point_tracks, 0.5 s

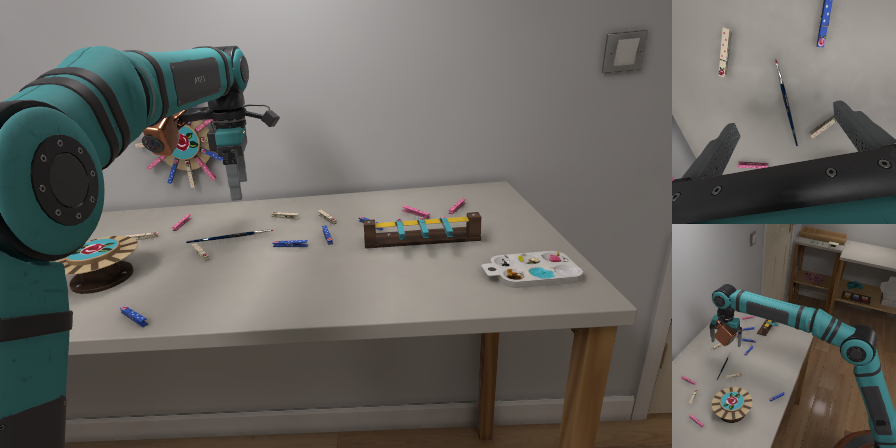R -201 -82 912, 6 92 39, 11 39 -92, 109. Camera 386, -9 -91 -40
0: (229.3, 125.2, 0.865)
1: (240.9, 174.5, 0.971)
2: (234.9, 193.7, 0.853)

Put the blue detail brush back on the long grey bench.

0: (228.5, 120.9, 0.861)
1: (240.3, 171.0, 0.968)
2: (234.1, 189.6, 0.849)
